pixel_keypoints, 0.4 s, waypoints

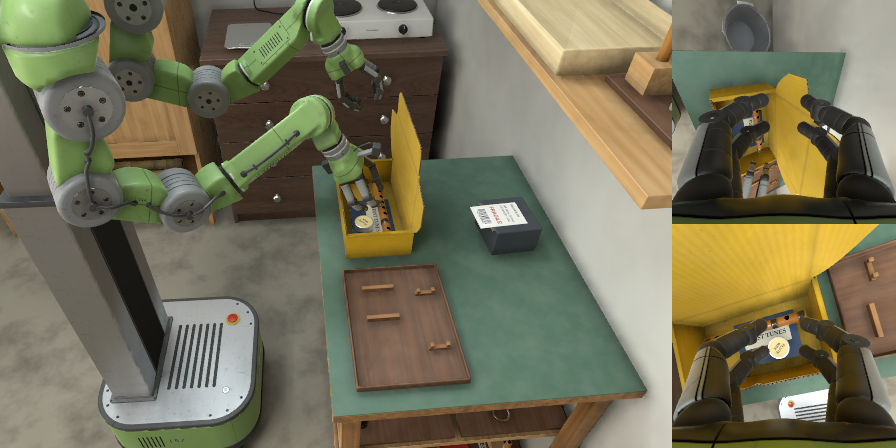R 82 -65 1181, 52 60 61, -15 76 -63, 35, tips 18 -26 147, 18 26 147, -18 26 147, -18 -26 146. L 77 -316 1282, 50 60 62, 86 -41 -30, 34, tips 18 25 147, 18 -25 147, -18 -25 147, -18 25 146. Base. Camera 894, 0 -73 -68

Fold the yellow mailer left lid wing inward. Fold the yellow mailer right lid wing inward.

R513398437541445437531469449t500502500i500499500m500498500r500502500 L506254500540302499519320501t500500500i500500500m500500500r500500500 B500500500
